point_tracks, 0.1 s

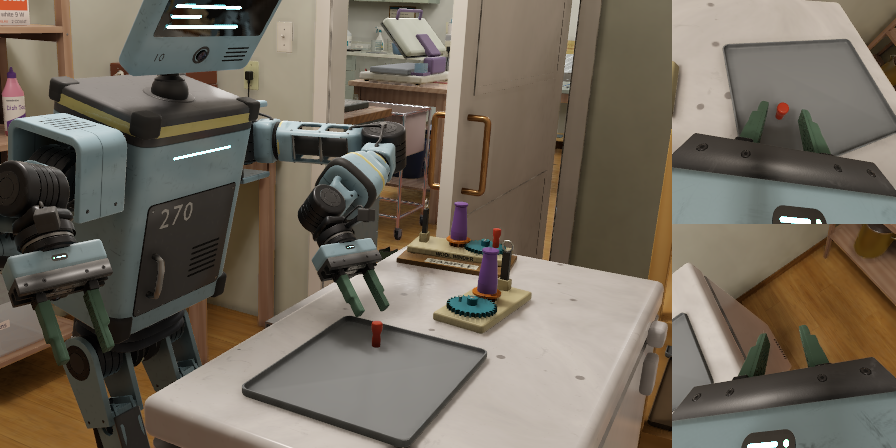R -295 143 890, 40 88 -24, -77 18 -61, 43. L 59 140 1312, 41 80 -43, -82 11 -57, 43. Base. Camera 563, 4 -96 -27
0: (50.8, 254.0, 0.919)
1: (108.2, 338.4, 0.909)
2: (56.0, 353.5, 0.871)
10: (340.4, 247.5, 1.364)
11: (354.5, 307.7, 1.294)
12: (383.5, 301.3, 1.330)
base: (0.000, 0.000, 0.000)

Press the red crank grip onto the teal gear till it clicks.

0: (51.1, 254.2, 0.919)
1: (108.5, 338.6, 0.910)
2: (56.2, 353.7, 0.871)
10: (342.6, 255.3, 1.361)
11: (356.9, 316.2, 1.291)
12: (386.0, 309.4, 1.327)
